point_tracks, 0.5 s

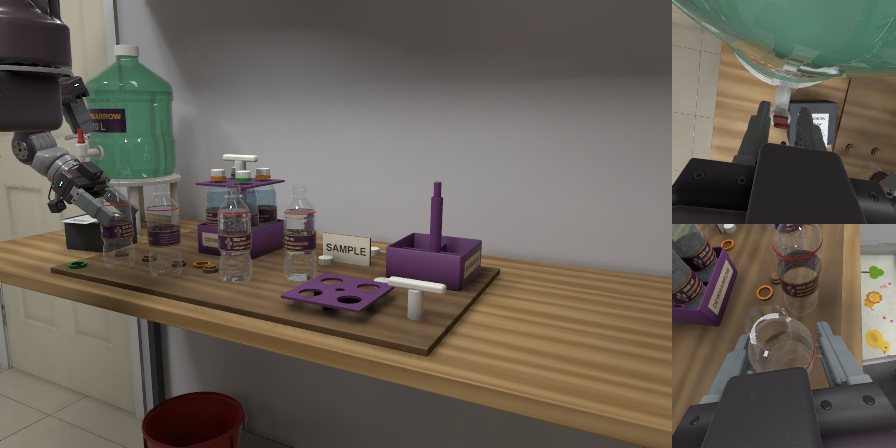R -433 -20 1071, 79 61 -6, -22 19 -96, 68. L -633 -240 1340, 18 84 51, 88 9 -47, 30. Base. Camera 315, 0 -98 -20
0: (72.3, 176.6, 1.079)
1: (130.9, 209.5, 1.113)
2: (103.9, 217.2, 1.029)
10: (59.9, 79.7, 1.279)
11: (87.9, 126.8, 1.328)
12: (74.8, 126.6, 1.351)
base: (0.000, 0.000, 0.000)

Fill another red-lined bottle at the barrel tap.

0: (73.1, 177.0, 1.079)
1: (130.7, 210.2, 1.111)
2: (106.0, 217.4, 1.033)
10: (59.9, 79.7, 1.279)
11: (87.9, 126.8, 1.328)
12: (74.8, 126.7, 1.352)
